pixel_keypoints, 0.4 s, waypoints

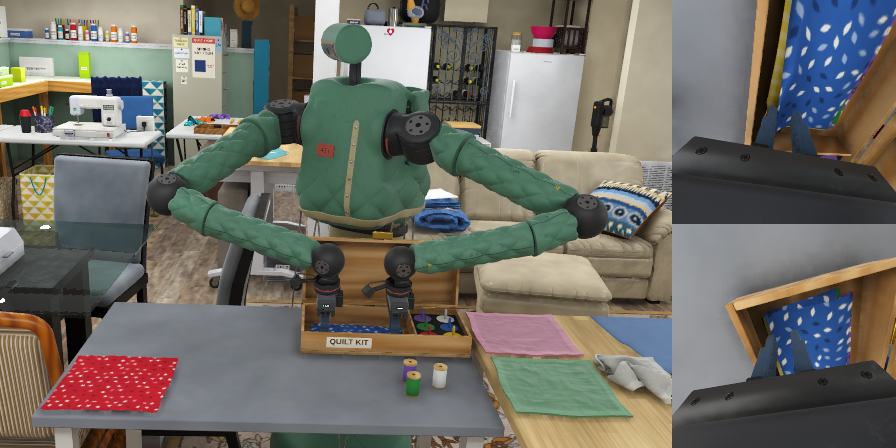R -31 282 1827, -5 90 42, -2 -43 90, 20. L 157 289 1835, -5 90 43, -2 -43 90, 20. Base. Camera 836, 5 -96 -28

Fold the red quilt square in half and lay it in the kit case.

R486549491485616485485606486 L558552491555609486556619485 B500500500
